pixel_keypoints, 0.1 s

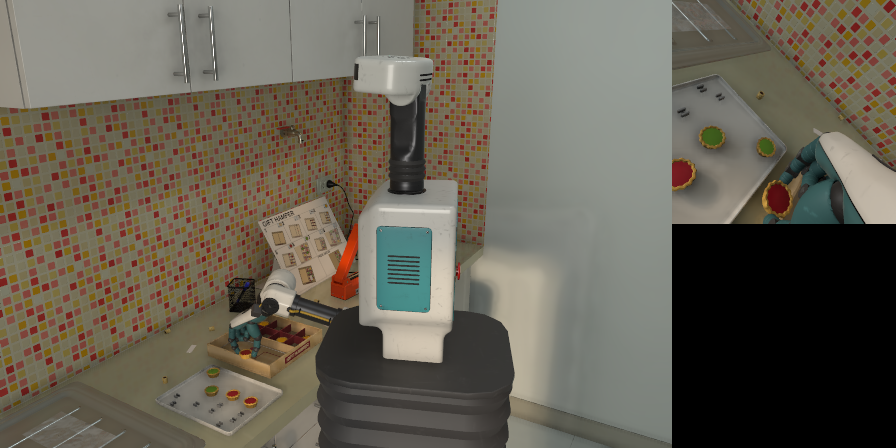R -243 342 1567, 2 96 28, -94 -8 32, 20, tips 15 22 124, 15 70 125, 7 44 67, -10 41 60, -21 40 55. Base. Camera 860, -2 -96 -29

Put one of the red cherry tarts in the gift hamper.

R407605530413665530407662530t500505499i500496499m500500500r500500501l500500501 B500500500
